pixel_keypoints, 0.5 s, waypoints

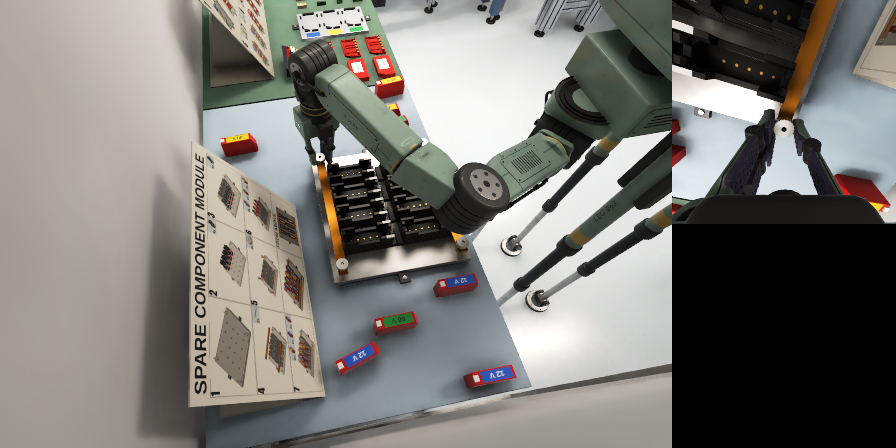R -39 -164 861, 1 49 87, -88 41 -22, 23. Base. Camera 1596, -2 -49 -87

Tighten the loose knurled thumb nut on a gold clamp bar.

R480341500495397496471398505 B500500500
